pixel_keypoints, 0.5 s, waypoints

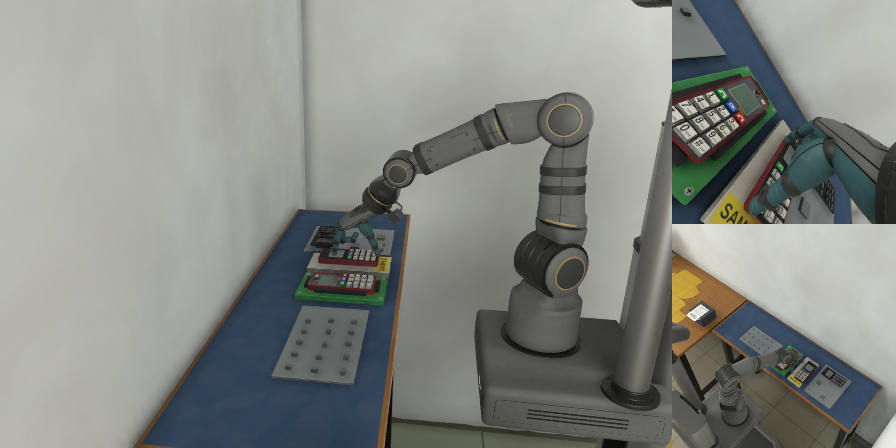R 42 58 1239, 10 85 51, -99 1 17, 57, tips 13 -8 104, 13 86 105, 5 36 62. Base. Camera 538, 0 -94 -35

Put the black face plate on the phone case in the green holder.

R503429582517506558492505555t500513494i500488493m500500500 B500500500
